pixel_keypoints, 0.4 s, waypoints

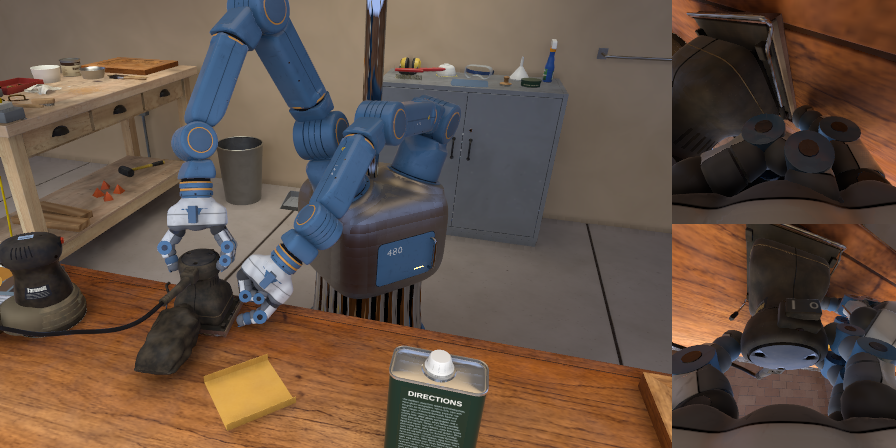R -254 66 944, 3 100 4, 100 -3 7, 69, tips 0 -47 115, 14 45 117, -19 43 117. L -184 160 962, -69 72 4, 72 69 8, 0, tips 0 20 119, 15 11 51, -15 12 50. Camera 613, 1 -89 -45

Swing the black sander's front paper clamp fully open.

R363461502347558503385555502t500521496i502480496m505482496 L436559499398632499387619499t500500500i499483482m500482481
